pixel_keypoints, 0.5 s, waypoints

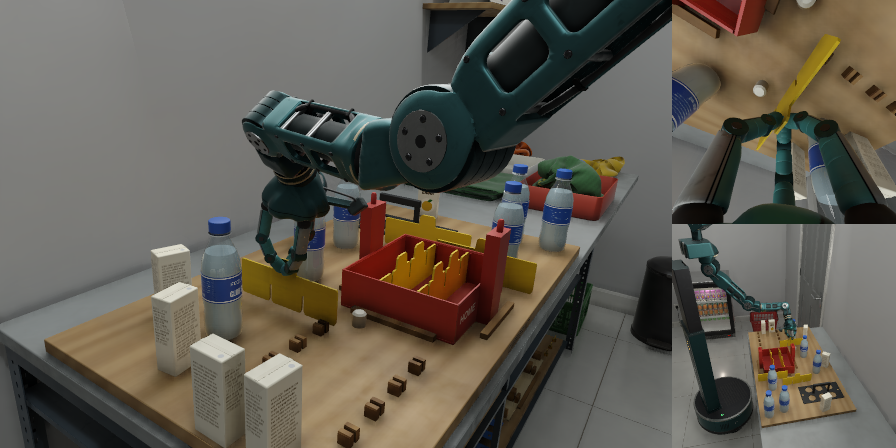R -78 63 805, -18 89 41, -56 25 -79, 0, tips 0 -10 152, 5 3 151, -5 3 151. Base. Camera 434, 3 -95 -32

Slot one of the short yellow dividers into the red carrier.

R510401482508504505485521462t500532477i465480464m534480465
